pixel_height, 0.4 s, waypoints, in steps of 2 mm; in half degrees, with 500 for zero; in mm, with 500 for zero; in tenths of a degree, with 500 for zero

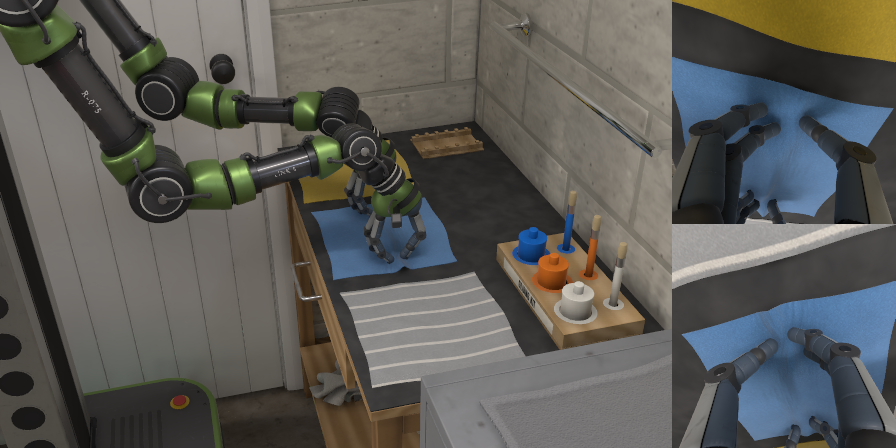R 75 832 1230, -1 100 0, -100 -1 -3, 19, tips 0 -15 146, 12 13 147, -12 29 147. L 42 832 1398, -1 100 0, 95 1 31, 26, tips 0 26 145, 12 -26 146, -12 -10 146. Base. Camera 1649, -2 53 85, 100 5 0

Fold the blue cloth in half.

R395253407500500500491t500509499i500499499m500500500 L373208407500500501474t500469488i500525493m500522490 B500500500
